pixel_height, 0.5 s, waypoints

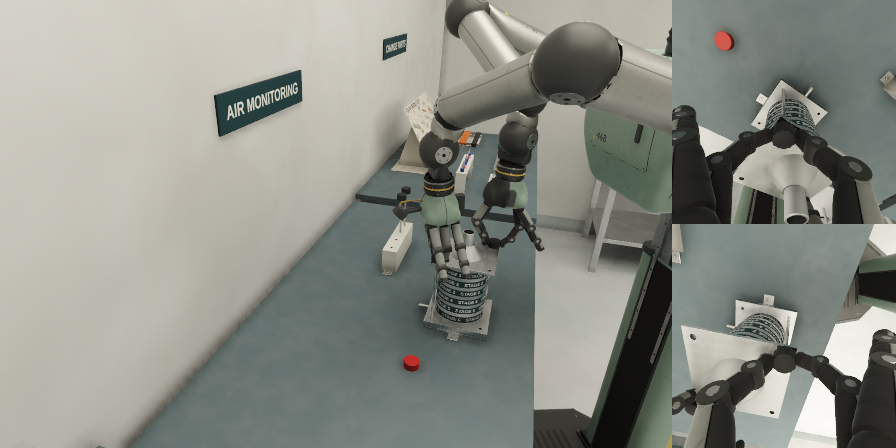R 355 490 939, -8 100 -3, 99 7 -11, 19, tips 0 -19 144, 23 93 137, 0 18 146, -23 93 137. L 216 491 877, 9 100 3, -16 -2 99, 20, tips 0 20 145, 23 -92 138, 0 -18 146, -23 -93 137. Base. Camera 681, 0 43 90, 100 1 0

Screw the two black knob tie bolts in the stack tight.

R493238192490627495485t500516493i500492505m500476489r500487508 L437251192510610505485t500484494i500504503m500523490r500506504 B500500500
